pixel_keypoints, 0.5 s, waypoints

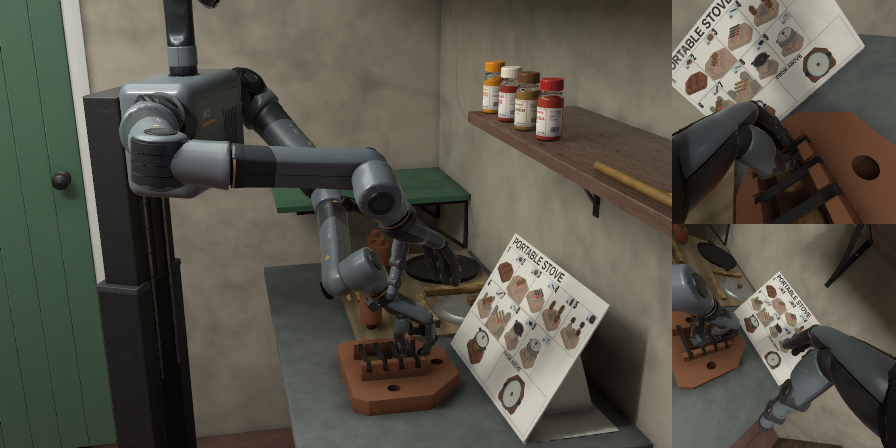R 144 106 1395, 3 95 31, 79 -21 57, 96, tips 17 -13 122, 29 106 123, 6 107 125, -18 107 121. L 167 272 1672, 3 94 33, -99 7 -10, 14, tips 17 -32 124, 25 -62 125, 6 -62 125, -13 -41 66. Base. Camera 845, -3 -95 -31

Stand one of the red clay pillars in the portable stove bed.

R580491500t500500500i500500500m500500500r500500500 L577599496567677496586675496t500500500i500500500m500500500r500500500 B500500500
